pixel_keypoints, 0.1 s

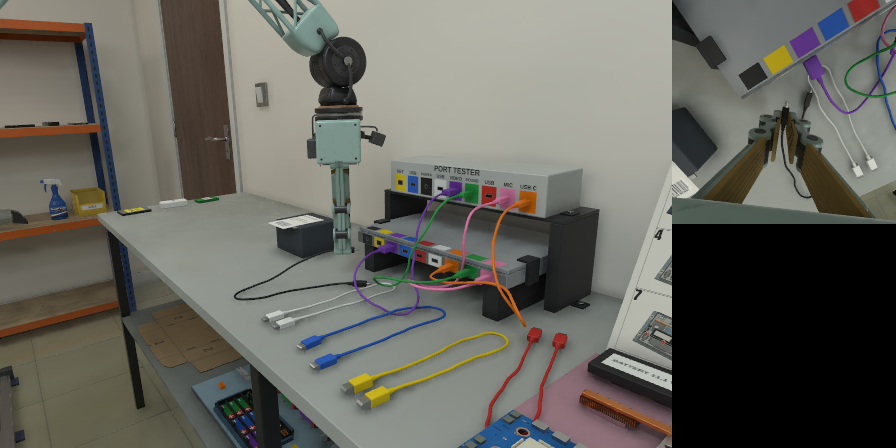R 13 36 924, 3 97 25, -5 25 -97, 10. Camera 343, -4 -97 -25

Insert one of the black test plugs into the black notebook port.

R505433499505520494508523505
